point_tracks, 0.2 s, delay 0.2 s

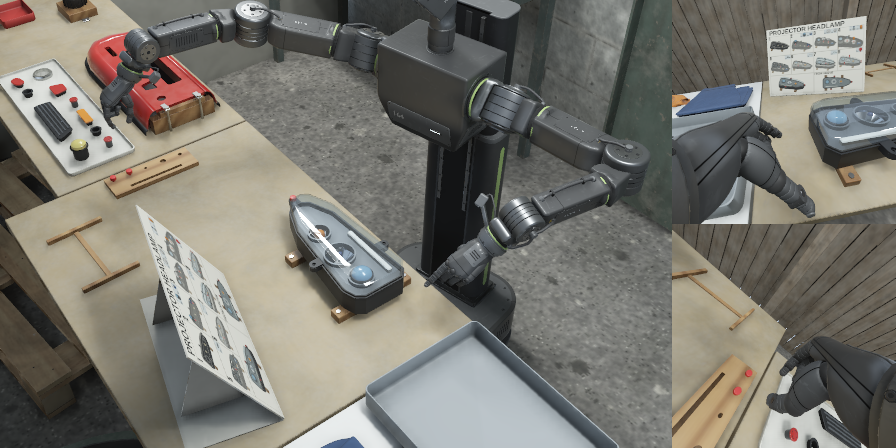R -539 -255 2021, 2 75 66, -84 37 -39, 16, tips 13 19 105, 13 60 105, 5 36 62, -8 34 55, -18 33 50. L 219 97 1661, -38 38 84, 68 -50 54, 60, tips 13 11 103, 13 -87 104, 5 -37 62, -8 -33 56, -18 -32 50. Base. Camera 1311, -3 -74 -67
0: (109.6, 79.7, 1.941)
1: (126.4, 118.8, 2.028)
2: (112.7, 123.5, 2.014)
3: (0.013, 0.019, 0.105)
4: (0.013, 0.060, 0.105)
5: (0.005, 0.036, 0.062)
6: (-0.008, 0.034, 0.055)
7: (-0.018, 0.033, 0.050)
10: (472.2, 249.3, 1.561)
11: (453.1, 259.9, 1.683)
12: (429.6, 280.6, 1.640)
13: (0.013, 0.011, 0.103)
14: (0.013, -0.087, 0.104)
15: (0.005, -0.037, 0.062)
16: (-0.008, -0.033, 0.056)
17: (-0.018, -0.032, 0.050)
base: (0.000, 0.000, 0.000)

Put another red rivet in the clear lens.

0: (109.4, 80.8, 1.938)
1: (126.3, 119.8, 2.025)
2: (112.5, 124.5, 2.011)
4: (0.013, 0.059, 0.105)
7: (-0.018, 0.032, 0.050)
10: (472.5, 251.8, 1.560)
11: (453.4, 262.0, 1.682)
12: (429.9, 282.8, 1.639)
14: (0.013, -0.089, 0.104)
16: (-0.009, -0.034, 0.056)
base: (-0.008, -0.021, 0.048)
